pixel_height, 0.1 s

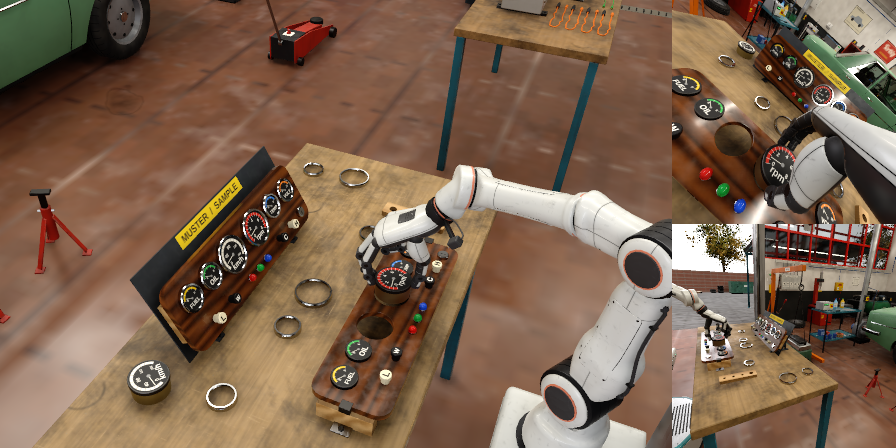R 160 1004 1067, 1 100 0, -98 1 21, 75, tips 21 16 177, 34 112 178, 9 115 178, -15 60 80, -31 59 73. Base. Camera 1114, 2 62 78, 100 -3 0

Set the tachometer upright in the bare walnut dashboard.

R392277109500500500485t503538493i498481497m500481496r500500500l501500500 B500500500
